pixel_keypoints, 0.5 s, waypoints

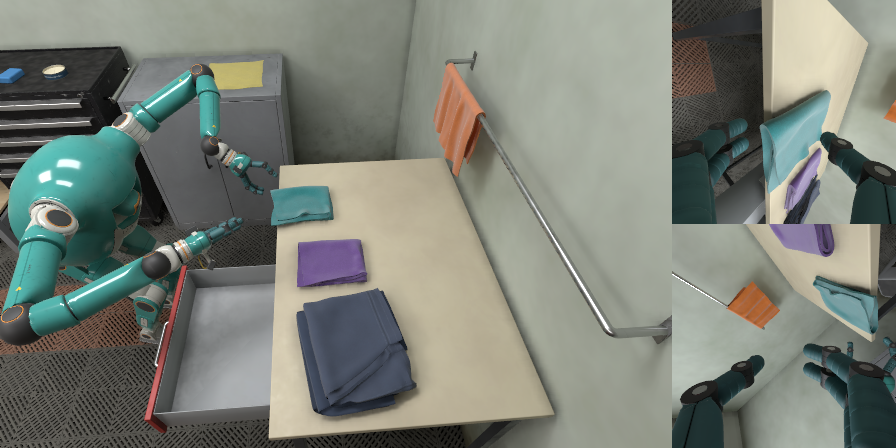R -286 -2 1084, 76 -46 45, -45 12 89, 42, tips 0 -30 145, 12 29 146, -12 29 146. L -260 -157 1424, 77 51 38, 64 -56 -53, 79, tips 0 49 146, 12 -48 146, -12 -47 147. Base. Camera 1802, 0 -67 -74

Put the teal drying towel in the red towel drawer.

R388485572427461563422464567t500500500i500500500m500500500 L403409500439423498422449502t500500500i500499501m500500500 B500500500
